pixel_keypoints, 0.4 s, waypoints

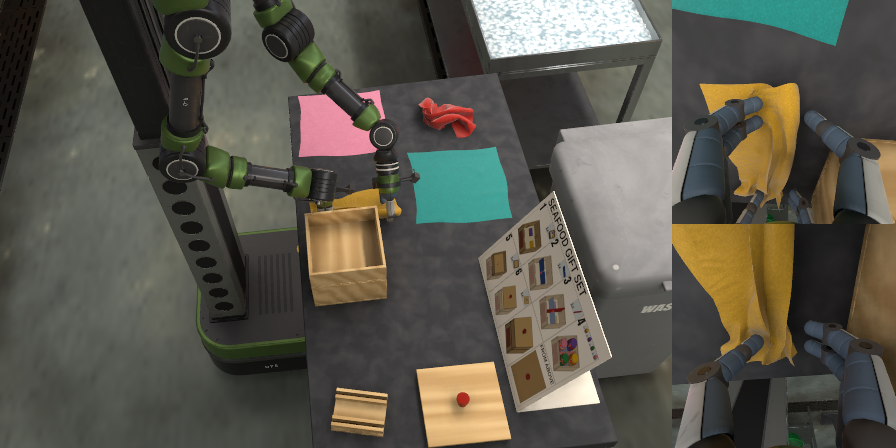R -27 -24 1906, 7 58 82, 9 81 -58, 45, tips 0 -32 146, 12 30 147, -12 30 146. L 145 -44 1907, 6 57 82, 9 81 -58, 46, tips 0 32 146, 12 -31 146, -12 -31 147. Base. Camera 1566, -7 -58 -81

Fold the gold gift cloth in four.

R486444496t500500499i500500500m500500500 L551433494552486496550462494t500500500i500500500m500500500 B500500500
